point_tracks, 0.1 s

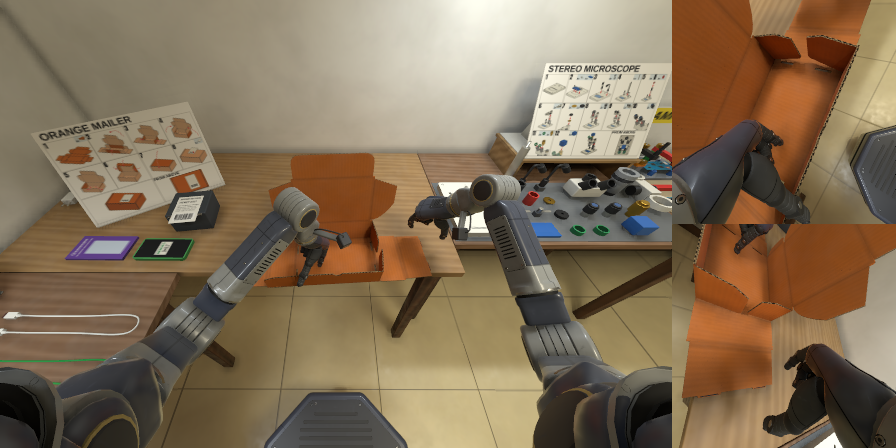R 264 18 703, 21 55 81, -83 -34 44, 52, tips 15 1 124, 15 92 126, 6 44 75, -10 41 66, -21 39 60. L -62 125 645, -22 88 42, -41 31 -86, 68, tips 15 14 122, 14 -93 127, 6 -44 68, -10 -42 61, -22 -40 55. Base. Head 0 48. Camera 1361, 0 -67 -74
0: (429.9, 204.2, 0.605)
1: (437.8, 233.8, 0.687)
2: (413.4, 225.0, 0.719)
3: (0.015, 0.001, 0.124)
4: (0.015, 0.092, 0.126)
5: (0.006, 0.044, 0.075)
6: (-0.010, 0.041, 0.066)
7: (-0.021, 0.039, 0.060)
10: (320.5, 230.6, 0.595)
11: (303.2, 277.7, 0.607)
12: (319.3, 262.2, 0.683)
13: (0.015, 0.014, 0.122)
14: (0.014, -0.093, 0.127)
15: (0.006, -0.044, 0.068)
16: (-0.010, -0.042, 0.061)
17: (-0.022, -0.040, 0.055)
base: (0.000, 0.000, 0.000)
head: (-0.001, 0.838)

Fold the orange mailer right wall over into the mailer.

0: (422.6, 203.8, 0.629)
1: (434.0, 232.9, 0.705)
2: (410.6, 224.7, 0.742)
5: (0.006, 0.044, 0.074)
6: (-0.010, 0.040, 0.066)
10: (320.4, 233.8, 0.602)
11: (304.4, 279.0, 0.619)
12: (317.6, 266.6, 0.682)
13: (0.015, 0.005, 0.125)
14: (0.015, -0.094, 0.127)
15: (0.006, -0.044, 0.069)
16: (-0.010, -0.041, 0.061)
17: (-0.021, -0.040, 0.055)
head: (0.001, 0.839)
